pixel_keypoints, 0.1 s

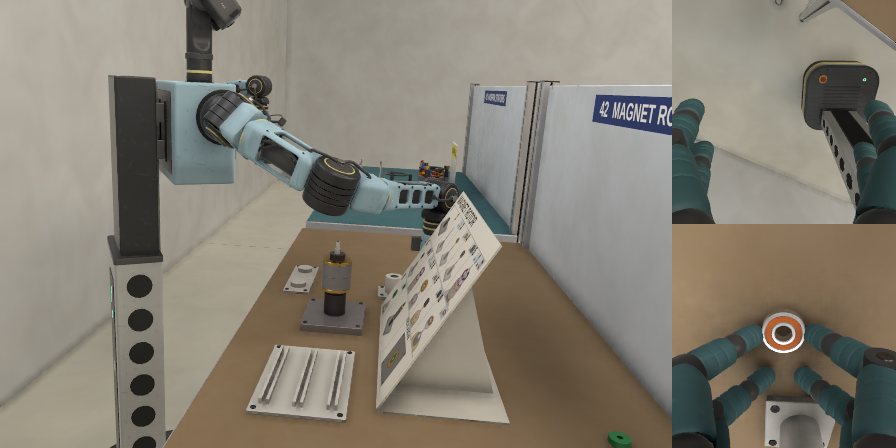R 219 151 1356, -5 97 23, -1 23 -97, 27, tips 18 -22 130, 19 22 130, -19 16 129, -19 -15 129. L -250 -215 1875, -5 97 23, 41 23 -88, 112, tips 19 66 131, 19 -66 131, -19 -66 131, -19 66 131. Base. Camera 1314, 5 -97 -23

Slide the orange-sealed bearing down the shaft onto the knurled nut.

R597511497591582492593589503t500509499i500489497m500495499r500505499 L422342500 B500500500
